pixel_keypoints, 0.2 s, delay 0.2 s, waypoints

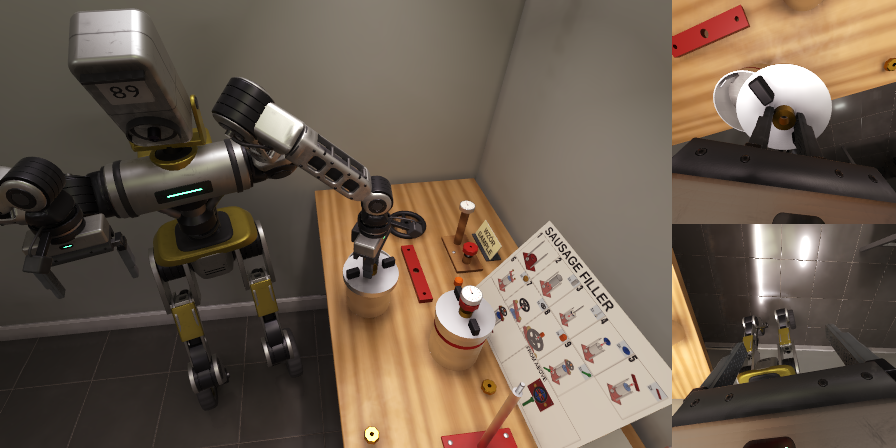R -422 98 687, 2 74 67, -93 26 -26, 110. L 81 99 896, 1 74 67, -42 61 -67, 29. Base. Camera 891, -1 -74 -67

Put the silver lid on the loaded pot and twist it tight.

R229508501 L537490540532554543536539532 B500500500
